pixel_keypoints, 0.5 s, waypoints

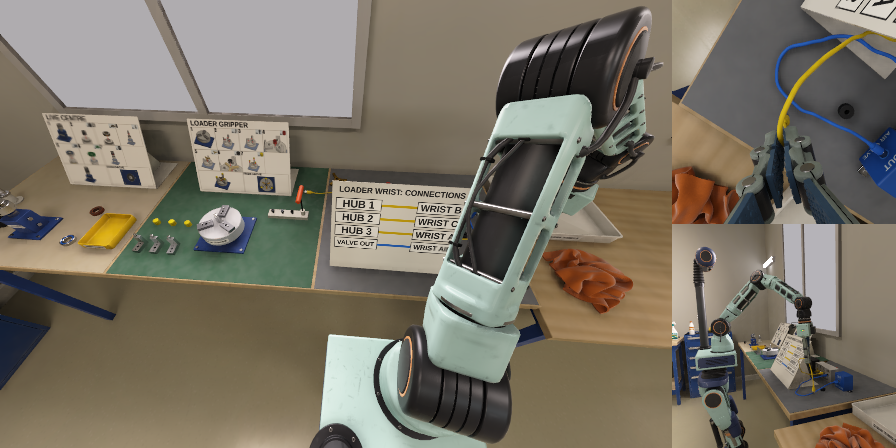R 535 13 648, 4 59 81, -73 -53 42, 4. Base. Camera 1560, 0 -62 -79

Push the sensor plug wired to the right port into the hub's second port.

R713464500685507503680503497 B500500500
